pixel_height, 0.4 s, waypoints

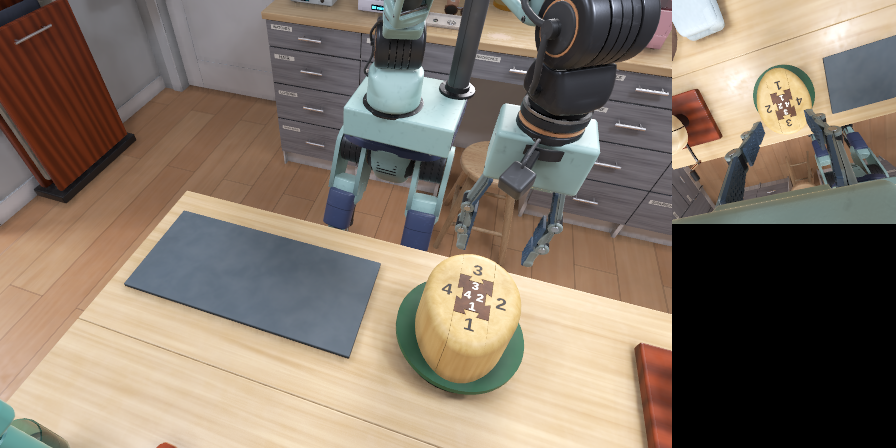R 212 426 355, 0 100 0, -94 0 35, 72. Base. Camera 715, 0 74 67, 100 0 0

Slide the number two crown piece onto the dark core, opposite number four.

done
